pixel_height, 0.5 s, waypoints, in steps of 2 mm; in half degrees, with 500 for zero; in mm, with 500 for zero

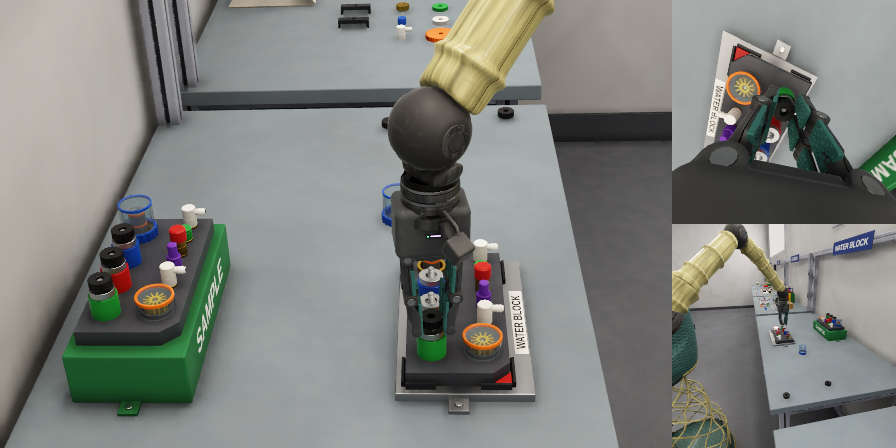R 68 732 1001, 0 100 0, -100 0 -5, 24. Camera 1684, -3 52 85, 100 5 0

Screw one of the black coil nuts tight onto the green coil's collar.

R428309476500581500494
